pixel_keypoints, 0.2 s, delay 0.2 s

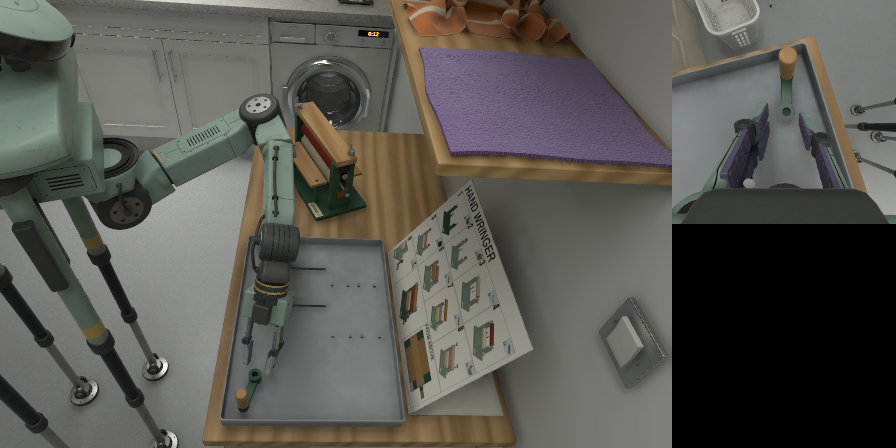R -152 267 896, -19 95 27, -96 -23 13, 37. Base. Camera 890, 7 -70 -71

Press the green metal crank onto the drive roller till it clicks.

R429633509 B500500500
